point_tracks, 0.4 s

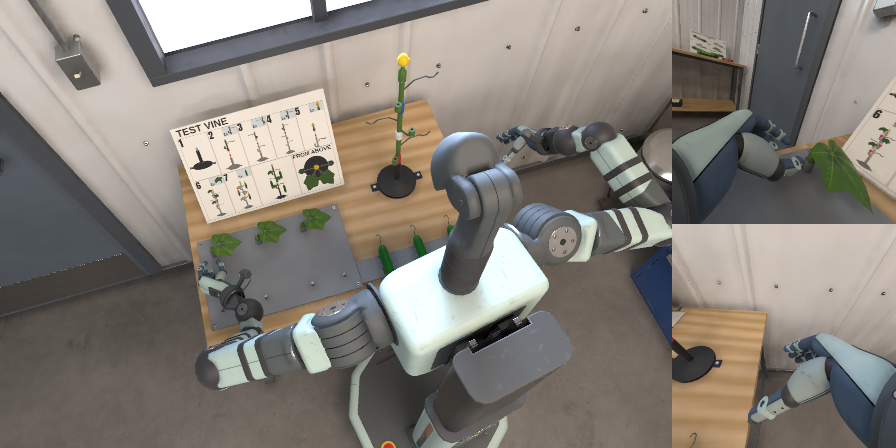R 434 -193 1400, -59 44 68, 14 -77 63, 81, tips 13 -10 103, 18 89 104, 3 90 105, -11 90 102. L -336 108 1451, -14 -62 77, 99 -7 13, 12, tips 13 -22 104, 13 -56 105, 5 -37 62, -8 -34 56. Base. Camera 2091, -7 -46 -89
0: (539.9, 123.1, 1.319)
1: (502.1, 162.6, 1.369)
2: (500.0, 136.4, 1.432)
3: (0.013, -0.010, 0.103)
4: (0.018, 0.089, 0.104)
5: (0.003, 0.090, 0.105)
6: (-0.011, 0.090, 0.102)
10: (209.0, 295.0, 1.358)
11: (216.8, 262.4, 1.453)
12: (204.7, 263.3, 1.448)
13: (0.013, -0.022, 0.104)
14: (0.013, -0.056, 0.105)
15: (0.005, -0.037, 0.062)
16: (-0.008, -0.034, 0.056)
base: (0.000, 0.000, 0.000)

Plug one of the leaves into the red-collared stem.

0: (540.0, 123.1, 1.319)
1: (502.1, 162.6, 1.369)
2: (500.0, 136.4, 1.432)
10: (209.5, 292.8, 1.363)
11: (217.3, 260.6, 1.458)
12: (205.1, 261.5, 1.454)
15: (0.005, -0.037, 0.061)
